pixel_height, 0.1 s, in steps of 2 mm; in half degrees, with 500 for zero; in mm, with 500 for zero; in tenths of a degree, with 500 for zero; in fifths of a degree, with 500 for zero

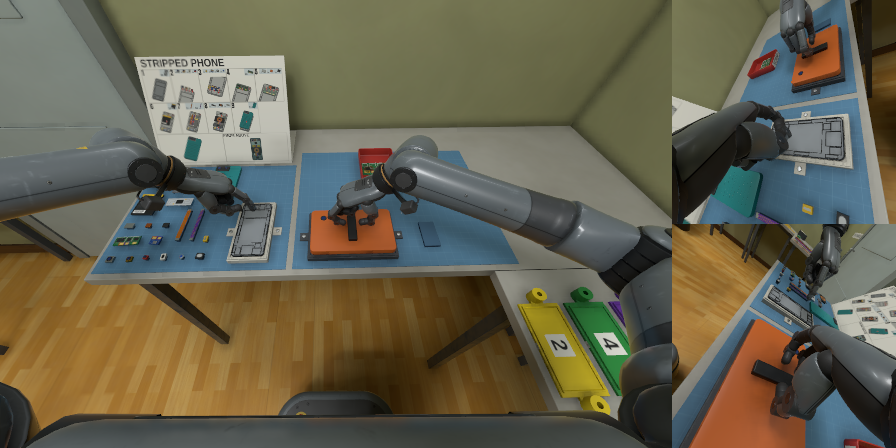R 40 490 392, -2 100 0, -99 -2 16, 16, tips 17 24 108, 26 68 109, 6 44 75, -13 41 67. L -257 452 385, -5 100 -4, -79 -6 -61, 0, tips 35 -77 95, 30 -110 121, 6 -40 65, -13 -38 59. Base. Head 0 52. Camera 1339, 0 78 62, 100 0 0

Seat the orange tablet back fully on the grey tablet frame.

R351222424500500500499t500500500i500501500m500500500r500500500 L224214443t500500500i500500500m500500501r500500500 B500500500 E500499
